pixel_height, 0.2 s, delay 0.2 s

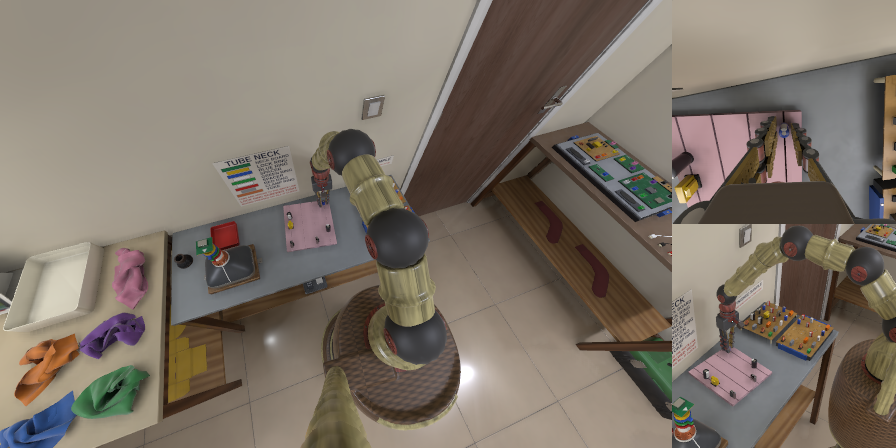R -63 961 662, 0 100 0, 98 0 18, 23. Camera 1001, 0 88 48, 100 0 0

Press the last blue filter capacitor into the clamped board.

R322201039500500500477
